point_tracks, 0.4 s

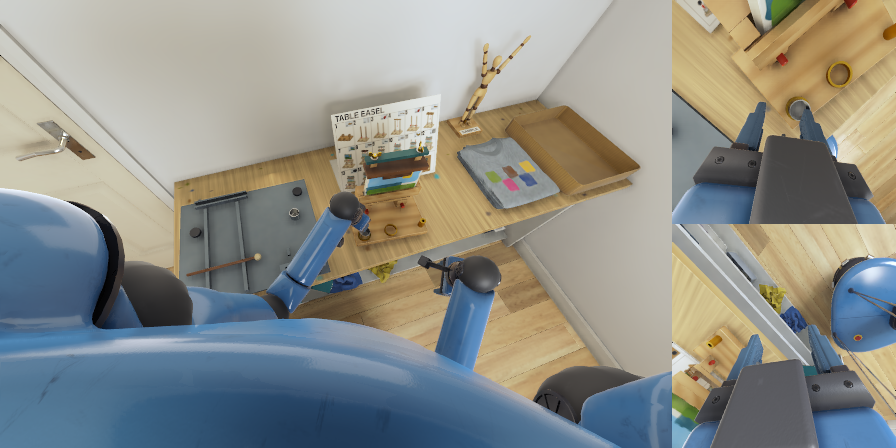R 309 160 716, 8 26 96, -22 95 -24, 66. L 73 -4 827, 23 18 96, 79 54 -29, 50. Base. Camera 1558, 0 -48 -88
0: (456.8, 275.4, 0.600)
1: (442.1, 263.1, 0.726)
2: (438.5, 292.5, 0.705)
10: (350.7, 214.2, 0.712)
11: (365.2, 227.5, 0.817)
12: (348.3, 216.3, 0.837)
base: (0.000, 0.000, 0.000)

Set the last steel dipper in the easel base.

0: (456.6, 275.3, 0.600)
1: (441.9, 263.0, 0.726)
2: (438.4, 292.4, 0.705)
10: (321.8, 202.6, 0.735)
11: (337.5, 219.1, 0.840)
12: (321.3, 208.9, 0.859)
